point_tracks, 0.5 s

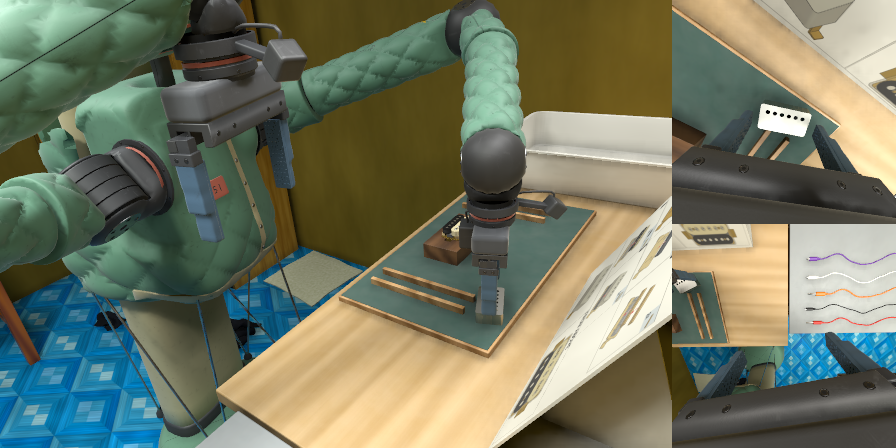R -84 -24 490, 13 89 45, -46 45 -76, 110. L 238 99 770, 13 88 45, -32 47 -83, 84. Camera 515, -13 -89 -45
0: (221.1, 73.6, 0.437)
1: (285.4, 173.6, 0.540)
2: (205.7, 229.3, 0.440)
10: (491.0, 218.1, 0.716)
11: (487.8, 308.0, 0.727)
12: (492.0, 269.1, 0.813)

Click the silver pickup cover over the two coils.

0: (220.1, 74.3, 0.436)
1: (284.7, 174.2, 0.539)
2: (204.8, 230.3, 0.440)
10: (490.3, 220.7, 0.717)
11: (487.4, 310.4, 0.728)
12: (491.6, 271.2, 0.814)
